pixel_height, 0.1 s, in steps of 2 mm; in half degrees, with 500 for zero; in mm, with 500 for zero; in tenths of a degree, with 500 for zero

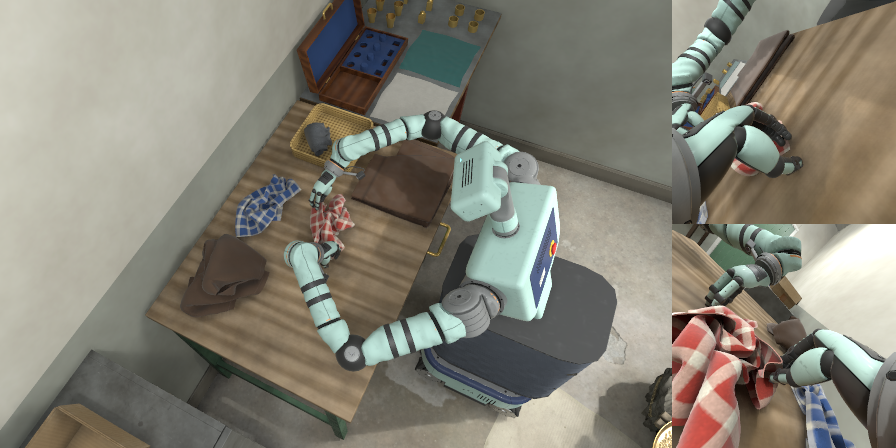R -126 1296 821, -30 89 -33, -59 -45 -67, 0, tips 13 32 106, 18 44 106, 3 41 107. L -85 1334 644, 0 100 0, -61 0 -79, 27, tips 13 -20 104, 18 -59 105, 4 -59 105. Base. Camera 2148, -4 86 50, 100 5 0

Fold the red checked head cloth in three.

R315204428504501496500t505538479i497476487m502486491 L331256407500501500501t500500500i500500500m500500500
